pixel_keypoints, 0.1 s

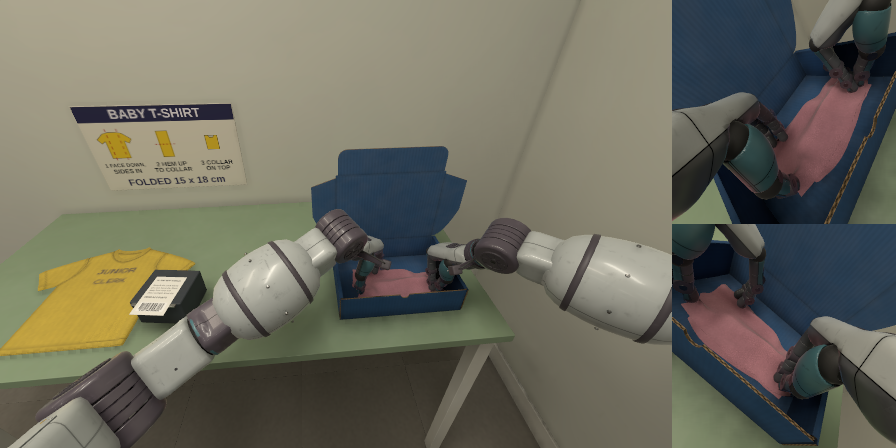R 267 163 775, 0 82 57, -30 -55 78, 0, tips 18 56 153, 30 62 155, 5 62 155. L 83 144 786, 1 80 60, -46 54 -71, 59, tips 21 -18 154, 30 -98 155, 5 -98 154. Base. Head -5 35. Camera 1381, 0 -82 -57

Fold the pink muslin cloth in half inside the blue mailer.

R608539501601594501597586501t506529487i498478490m502490495 L532530503525593507534567499t500499500i500500500m500500500
